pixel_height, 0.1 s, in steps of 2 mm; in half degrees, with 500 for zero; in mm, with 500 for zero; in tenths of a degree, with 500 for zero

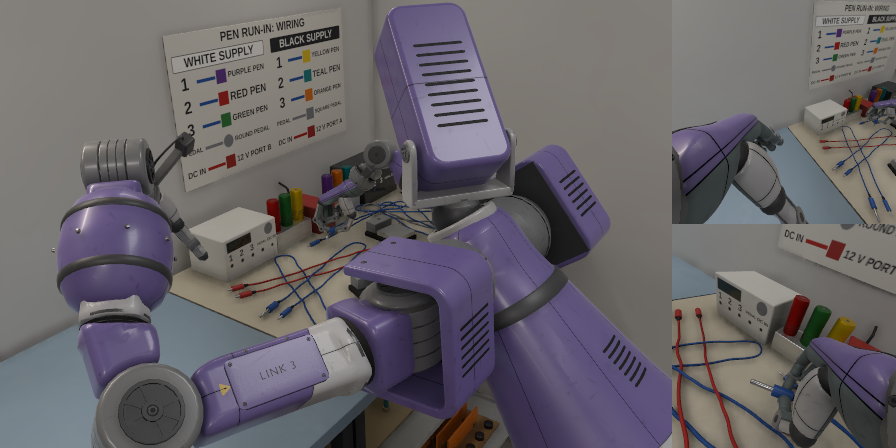R -37 619 1368, -9 96 -26, -93 1 36, 1, tips 18 35 106, 19 56 108, 6 45 63, -10 43 56. L -246 379 839, 37 87 33, 67 0 -74, 96, tips 15 12 123, 21 -106 124, 4 -106 125, -13 -107 122. Base. Camera 1456, -2 40 92, 100 5 0

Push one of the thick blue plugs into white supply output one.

R326230429499522498499t502520487i505479485m500499500r500500500 L178240538 B500500500
